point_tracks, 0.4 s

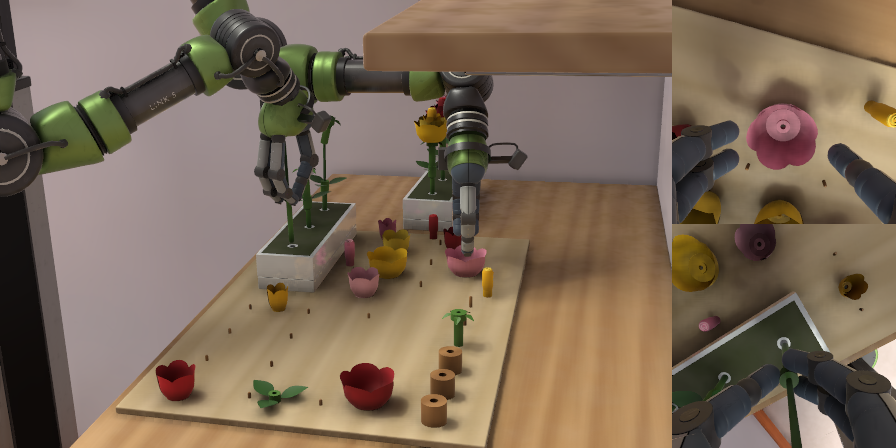R -65 -47 1388, 4 95 32, -66 26 -71, 5, tips 0 -11 146, 12 7 147, -12 13 147. L 193 16 1417, 4 95 32, -10 33 -94, 65, tips 0 42 146, 12 -41 146, -12 -41 147. Base. Camera 546, -4 -95 -32
0: (285.2, 109.3, 1.350)
1: (295.6, 188.9, 1.397)
2: (284.0, 193.0, 1.379)
3: (0.000, -0.011, 0.146)
4: (0.012, 0.007, 0.147)
5: (-0.012, 0.013, 0.147)
10: (466.5, 155.3, 1.378)
11: (466.6, 243.9, 1.376)
12: (465.0, 224.5, 1.457)
13: (0.000, 0.042, 0.146)
14: (0.012, -0.041, 0.146)
15: (-0.012, -0.041, 0.147)
base: (0.000, 0.000, 0.000)

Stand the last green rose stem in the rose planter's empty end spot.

0: (284.3, 109.7, 1.355)
1: (293.9, 189.1, 1.402)
2: (283.5, 192.7, 1.386)
3: (0.000, -0.010, 0.145)
4: (0.012, 0.007, 0.146)
5: (-0.012, 0.012, 0.147)
10: (466.7, 155.6, 1.377)
11: (466.8, 244.3, 1.376)
12: (465.2, 224.7, 1.456)
13: (0.000, 0.041, 0.146)
14: (0.012, -0.042, 0.147)
